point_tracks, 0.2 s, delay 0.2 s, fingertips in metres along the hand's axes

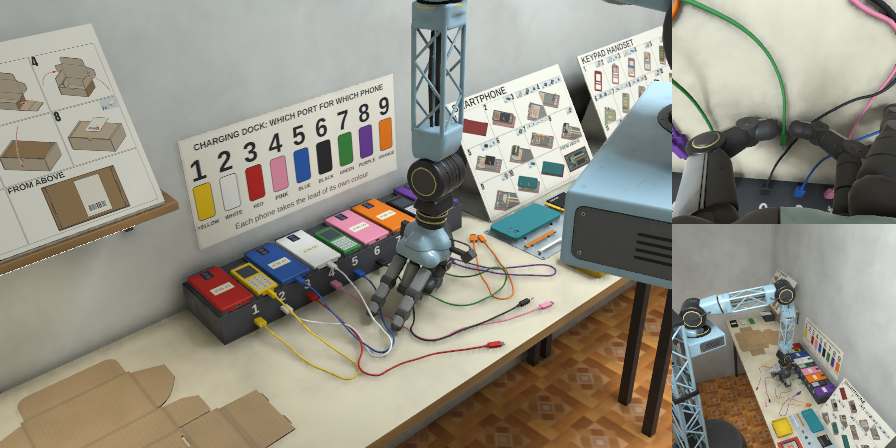R 176 147 1403, -3 86 51, -67 36 -65, 11, tips 0 -18 157, 30 124 157, 0 16 160, -30 125 157. Base. Camera 822, -8 -87 -48
0: (426.8, 245.3, 1.341)
1: (425.4, 291.2, 1.413)
2: (416.4, 297.7, 1.392)
3 thumb: (0.000, -0.018, 0.157)
4 index: (0.030, 0.124, 0.157)
5 middle: (0.000, 0.016, 0.160)
6 ring: (-0.030, 0.125, 0.157)
base: (0.000, 0.000, 0.000)

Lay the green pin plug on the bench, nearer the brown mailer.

0: (426.8, 245.9, 1.341)
1: (424.3, 292.6, 1.410)
2: (417.4, 297.6, 1.395)
3 thumb: (0.000, -0.014, 0.158)
5 middle: (0.000, 0.011, 0.160)
